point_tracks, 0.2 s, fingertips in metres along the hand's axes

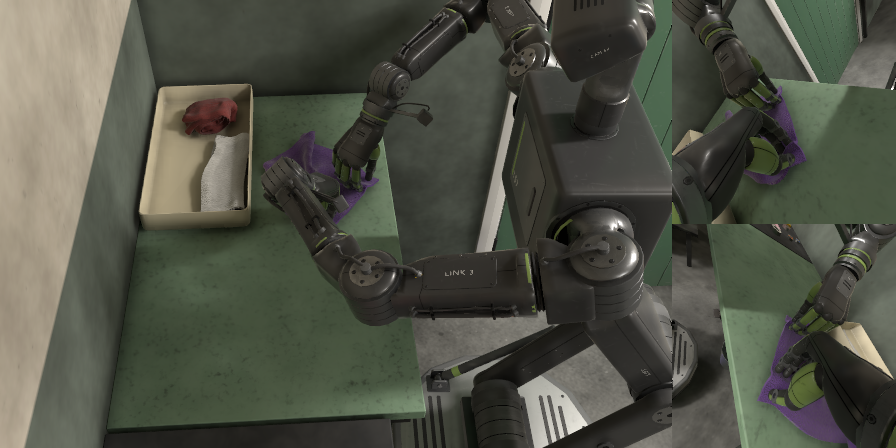R 49 -84 1545, -2 68 73, -63 56 -53, 24, tips 14 15 125, 21 53 125, 4 54 126, -13 52 122, -28 52 109. L -24 -9 1476, 1 66 75, -49 66 -58, 8, tips 14 -34 125, 21 -59 125, 4 -54 126, -13 -51 122, -28 -51 110. Base. Camera 1959, 0 -68 -74
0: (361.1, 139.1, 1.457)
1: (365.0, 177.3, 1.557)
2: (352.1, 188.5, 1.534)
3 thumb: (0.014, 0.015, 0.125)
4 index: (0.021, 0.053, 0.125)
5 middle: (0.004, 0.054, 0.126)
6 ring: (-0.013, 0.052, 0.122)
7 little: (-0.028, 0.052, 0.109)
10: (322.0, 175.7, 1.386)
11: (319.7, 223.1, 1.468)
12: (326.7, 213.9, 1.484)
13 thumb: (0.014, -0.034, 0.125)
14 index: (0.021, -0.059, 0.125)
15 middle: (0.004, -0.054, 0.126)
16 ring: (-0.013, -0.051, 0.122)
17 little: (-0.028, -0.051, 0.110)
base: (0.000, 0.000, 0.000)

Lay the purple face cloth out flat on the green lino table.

0: (360.7, 140.6, 1.460)
1: (362.0, 181.2, 1.555)
2: (354.3, 187.9, 1.541)
3 thumb: (0.015, 0.021, 0.125)
4 index: (0.021, 0.049, 0.125)
5 middle: (0.004, 0.048, 0.125)
6 ring: (-0.013, 0.047, 0.122)
7 little: (-0.027, 0.049, 0.109)
10: (321.9, 176.9, 1.389)
11: (320.7, 223.0, 1.473)
12: (325.7, 216.5, 1.484)
13 thumb: (0.015, -0.039, 0.124)
15 middle: (0.004, -0.048, 0.125)
16 ring: (-0.012, -0.047, 0.121)
17 little: (-0.028, -0.049, 0.109)
